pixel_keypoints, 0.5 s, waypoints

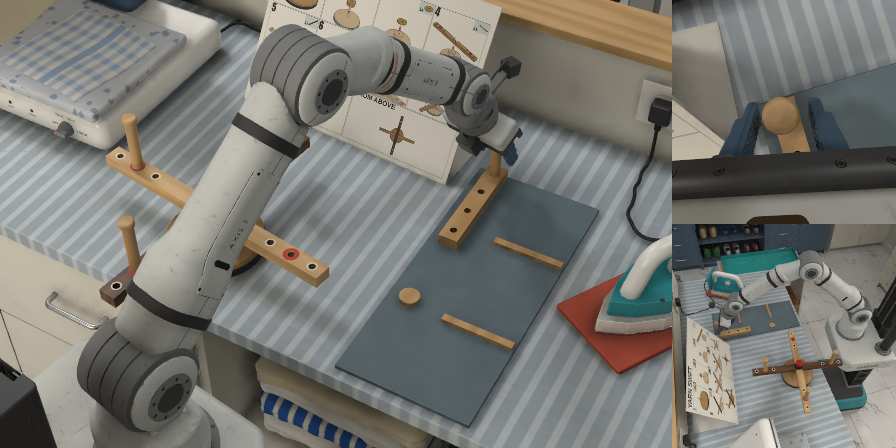R 258 -119 1794, 36 35 86, 74 46 -49, 46. Camera 1261, -2 -71 -70

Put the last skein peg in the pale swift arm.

R640340500653384494663393506
